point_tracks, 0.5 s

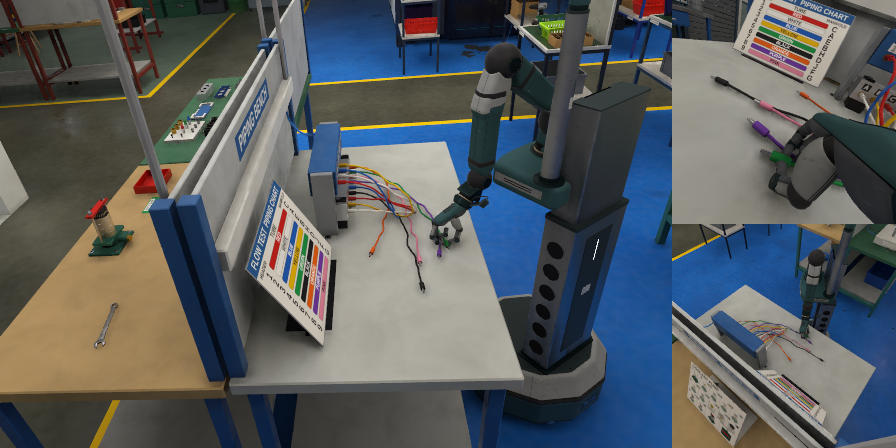R 352 70 1583, 8 97 22, -100 7 5, 1, tips 18 35 106, 18 59 107, 7 43 67. Base. Camera 964, -9 -83 -55
0: (443.8, 208.2, 1.557)
1: (448.2, 244.7, 1.583)
2: (441.5, 245.1, 1.584)
3: (0.018, 0.035, 0.106)
4: (0.018, 0.059, 0.107)
5: (0.007, 0.043, 0.067)
base: (0.000, 0.000, 0.000)

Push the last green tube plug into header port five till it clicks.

0: (444.7, 191.3, 1.522)
1: (449.2, 228.9, 1.548)
2: (442.8, 229.3, 1.549)
3: (0.020, 0.055, 0.094)
4: (0.022, 0.041, 0.096)
5: (0.007, 0.045, 0.063)
